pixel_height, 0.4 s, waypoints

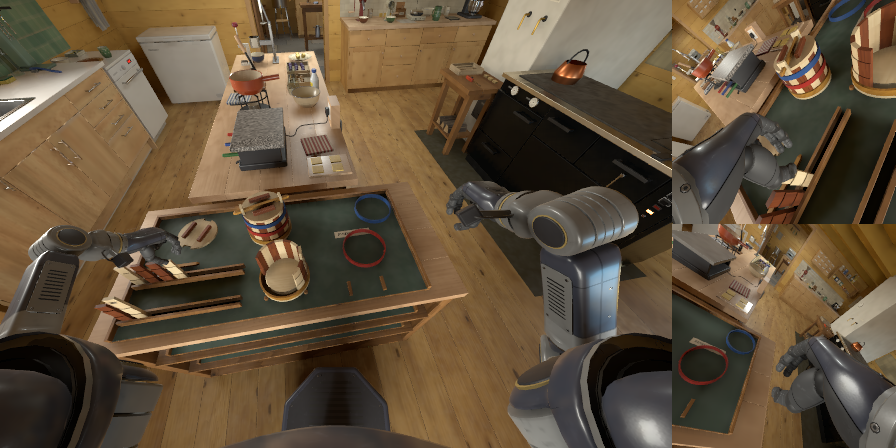R 270 384 322, 0 98 21, 1 -21 98, 23, tips 15 28 124, 24 66 125, 7 66 125, -10 40 66, -22 39 59. L -506 597 348, 0 100 -1, -37 -1 -93, 23, tips 15 -28 124, 24 -65 125, 6 -66 125, -10 -40 66, -22 -39 59. Base. Head 0 52. Camera 772, 0 78 62, 100 0 0

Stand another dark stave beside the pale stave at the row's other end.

R456217388t500500500i500500500m500500500r500501499l500500500 L147259157500445501499t500500500i500500500m500501500r500500500l500500500 B500500500
